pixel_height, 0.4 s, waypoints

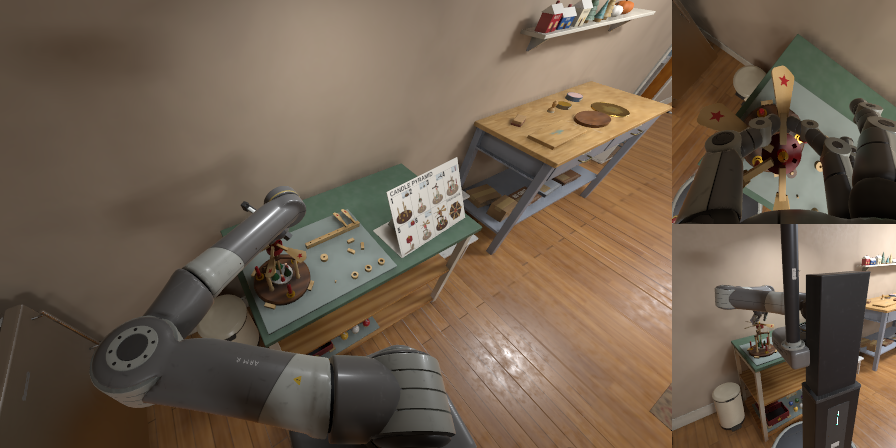R -243 696 586, -42 83 36, 48 -13 87, 4, tips 0 -16 175, 30 94 177, 0 11 177, -30 94 176. Base. Camera 954, 0 73 68, 100 0 0

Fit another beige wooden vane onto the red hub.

R263237249500502500496t500508497i500500500m500487494r500500500 B500500500
